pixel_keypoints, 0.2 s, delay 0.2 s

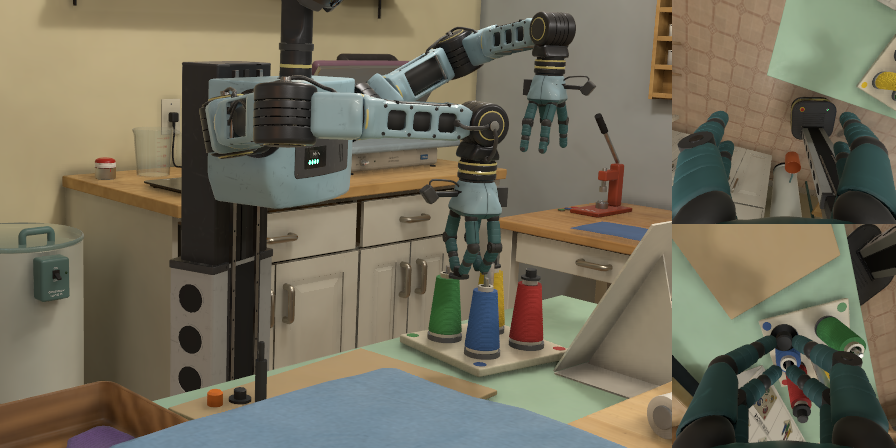R 210 63 1598, -4 98 18, -33 -19 93, 14, tips 19 -15 131, 19 16 131, -19 10 130, -19 -10 130. L 411 -159 2015, -3 98 19, -49 15 -86, 112, tips 19 66 131, 19 -66 131, -19 -66 131, -19 66 131. Base. Camera 524, 3 -98 -19

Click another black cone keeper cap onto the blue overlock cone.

R666439515664553519659548511t500503499i500495498m500500500r500500500 L710287500695382500716374500 B500500500
